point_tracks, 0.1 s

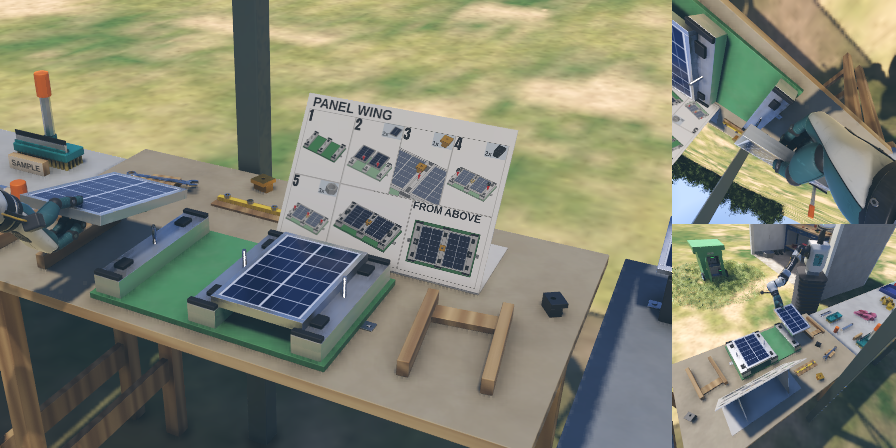R -433 -24 1407, 45 -46 77, 1 86 51, 13, tips 15 32 124, 20 60 125, 3 61 125, -13 62 121, -27 57 109. Base. Camera 811, 2 -88 -47
0: (24.5, 242.6, 1.314)
1: (75.3, 200.0, 1.398)
2: (78.6, 217.3, 1.415)
3: (0.015, 0.032, 0.124)
4: (0.020, 0.060, 0.125)
5: (0.003, 0.061, 0.125)
6: (-0.013, 0.062, 0.121)
7: (-0.027, 0.057, 0.109)
base: (0.000, 0.000, 0.000)

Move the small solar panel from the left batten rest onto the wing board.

0: (26.8, 244.7, 1.315)
1: (78.0, 204.6, 1.401)
2: (80.0, 214.8, 1.412)
3: (0.019, 0.063, 0.110)
4: (0.020, 0.041, 0.118)
5: (0.004, 0.051, 0.121)
6: (-0.013, 0.061, 0.120)
7: (-0.027, 0.056, 0.108)
base: (0.026, -0.028, 0.004)
